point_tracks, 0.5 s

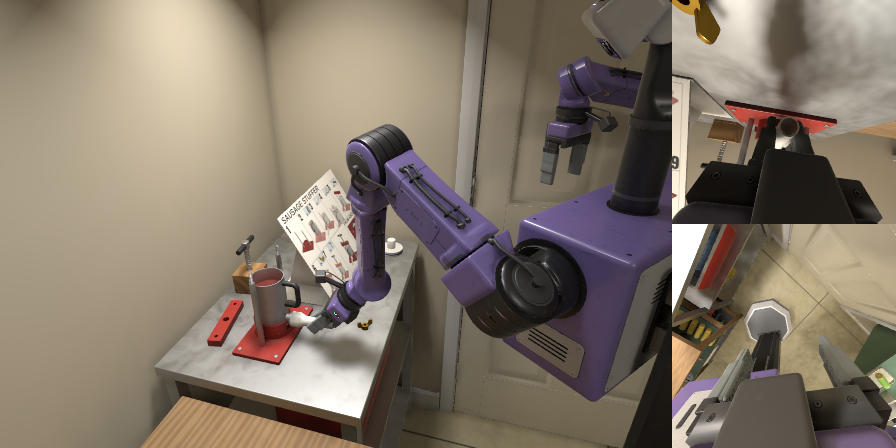R 525 -117 962, 5 90 44, 86 -27 44, 94. L -49 248 1032, -62 58 53, -32 43 -84, 23. Base. Camera 722, -6 -90 -43
0: (570.3, 120.9, 0.909)
1: (544.8, 178.0, 0.937)
2: (574.9, 167.6, 0.987)
10: (345.5, 298.9, 0.969)
11: (312.1, 327.8, 1.014)
12: (318.3, 316.8, 1.051)
base: (0.000, 0.000, 0.000)

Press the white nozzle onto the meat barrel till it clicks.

0: (568.3, 121.0, 0.911)
1: (543.1, 178.1, 0.938)
2: (573.2, 167.6, 0.988)
10: (346.3, 299.7, 0.968)
11: (314.1, 325.1, 1.023)
12: (317.0, 320.0, 1.040)
